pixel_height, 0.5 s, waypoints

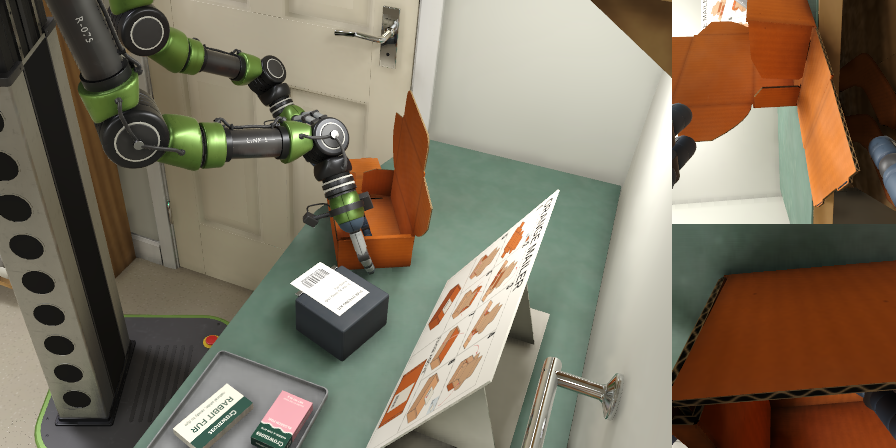R 76 885 1026, 34 94 6, -12 -2 99, 69, tips 0 -44 145, 12 42 146, -12 43 146. L -11 860 1354, 62 11 -77, -1 99 14, 117, tips 0 67 146, 12 -68 147, -12 -67 147. Base. Camera 908, 1 62 78, 100 -2 0

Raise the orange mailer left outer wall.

R363254014497500500502t500500500i500503503m500500500 L331137077500499501501t500501499i500501499m500500500 B500500500
